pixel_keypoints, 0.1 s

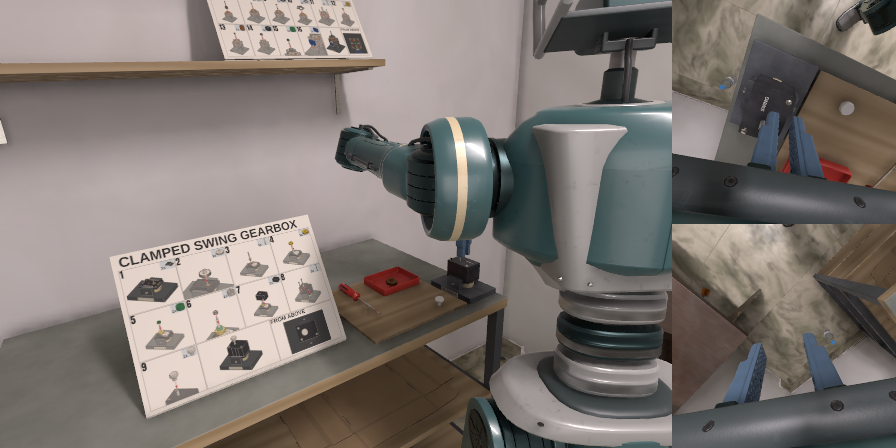R 637 23 964, 6 95 30, -100 4 5, 40. L 334 71 1058, 6 95 31, -75 25 -61, 13. Base. Camera 530, -6 -95 -30

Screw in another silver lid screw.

R771439500 L625472505623542500624534509 B500500500
